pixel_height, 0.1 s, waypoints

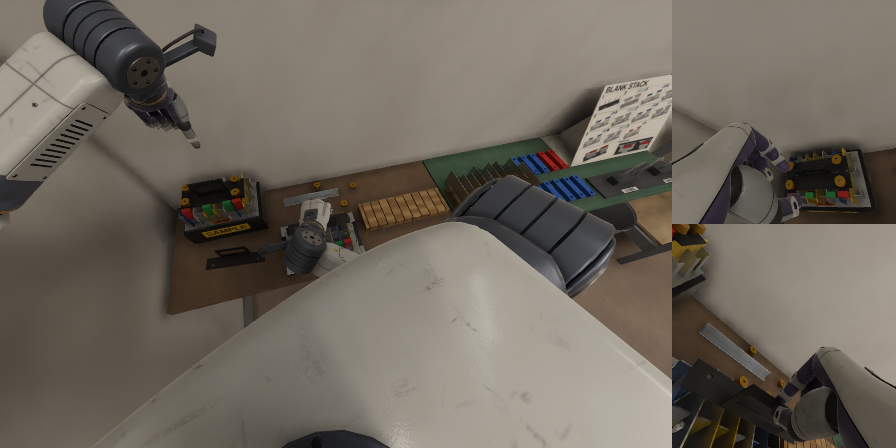R -52 571 330, 20 93 31, -12 -29 95, 0, tips 15 40 124, 17 52 125, 7 45 62, -10 42 56, -22 42 51. L -299 314 381, 0 100 0, 63 0 -78, 15, tips 15 -26 124, 15 -68 126, 7 -44 74, -10 -40 66, -22 -39 59. Base. Head -38 61. Camera 732, 0 87 49, 100 0 0

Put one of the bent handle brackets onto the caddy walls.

R318221154502500501500t503512496i502487495m500500500r500501500l500500500 L190135418500500500499t500500500i500501500m500500500r500500500l500500499 B500500500 E504499
